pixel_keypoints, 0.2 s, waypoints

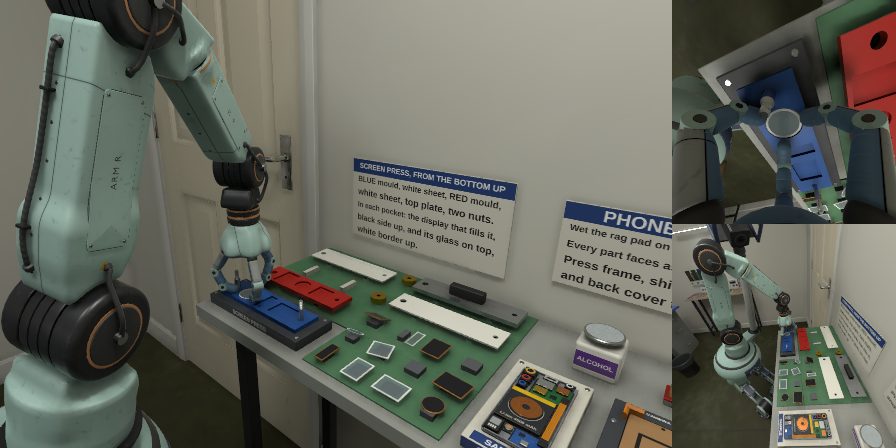R -170 136 844, 0 94 33, 100 2 -6, 40, tips 0 -29 132, 24 14 132, -24 14 132. Base. Camera 422, 0 -94 -33

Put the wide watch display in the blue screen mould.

R409516500397601500429602500t500500500i501500500m499500500
